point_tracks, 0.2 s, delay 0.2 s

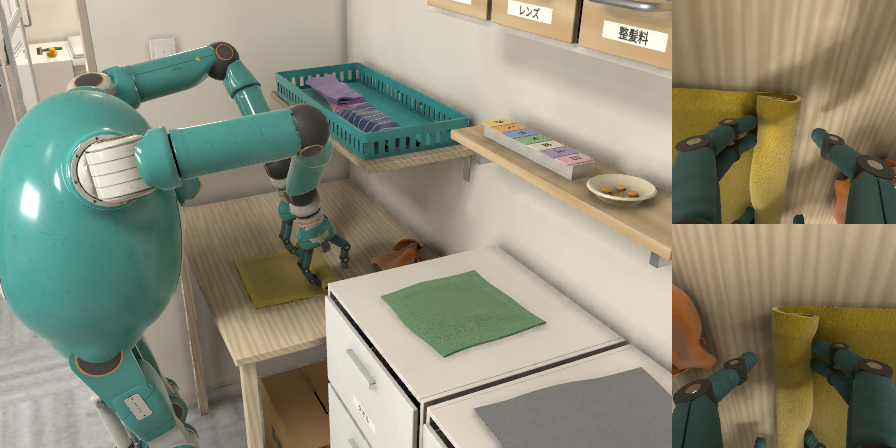R -16 112 1688, 27 80 53, -88 43 -20, 60, tips 0 -39 145, 12 38 146, -12 38 147. L -69 49 1820, 29 83 49, 88 -43 21, 60, tips 0 39 145, 12 -38 147, -12 -38 146. Base. Camera 868, -3 -90 -43
0: (314.0, 230.0, 1.624)
1: (343.0, 262.5, 1.696)
2: (313.6, 277.3, 1.680)
3: (0.000, -0.039, 0.145)
4: (0.012, 0.038, 0.146)
5: (-0.012, 0.038, 0.147)
10: (293.4, 203.2, 1.762)
11: (321.7, 235.4, 1.829)
12: (294.4, 248.9, 1.812)
13: (0.000, 0.039, 0.145)
14: (0.012, -0.038, 0.147)
15: (-0.012, -0.038, 0.146)
base: (0.000, 0.000, 0.000)

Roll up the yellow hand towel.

0: (303.4, 229.0, 1.612)
1: (329.1, 264.6, 1.683)
2: (301.7, 276.6, 1.666)
3: (0.000, -0.034, 0.145)
4: (0.012, 0.035, 0.146)
5: (-0.012, 0.034, 0.147)
10: (283.3, 202.6, 1.749)
11: (308.4, 237.6, 1.814)
12: (282.7, 248.5, 1.797)
13: (0.000, 0.035, 0.145)
14: (0.012, -0.035, 0.147)
15: (-0.012, -0.035, 0.146)
